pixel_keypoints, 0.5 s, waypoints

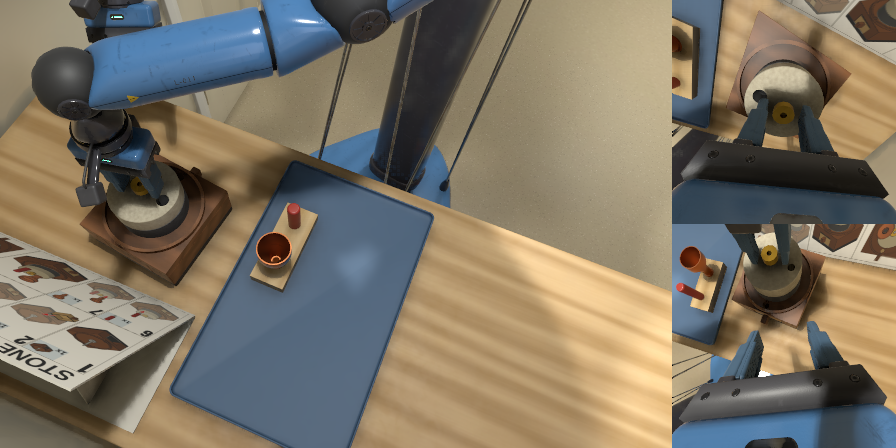R -307 -210 750, -1 85 53, -100 3 -7, 60. L -296 -61 724, -5 40 91, -98 -19 3, 42. Base. Camera 805, 5 -41 -91

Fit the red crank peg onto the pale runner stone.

R287135427313273425263250441 L289343443291431436334407464 B500500500
